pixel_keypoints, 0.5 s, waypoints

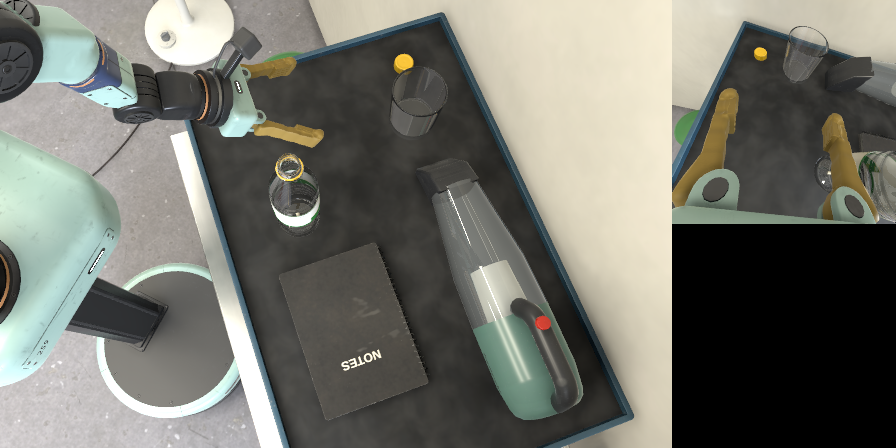R -51 -167 750, 77 -10 63, 34 90 -26, 100. Camera 1750, 1 -28 -96

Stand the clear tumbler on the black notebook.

R498315594553261567581365570
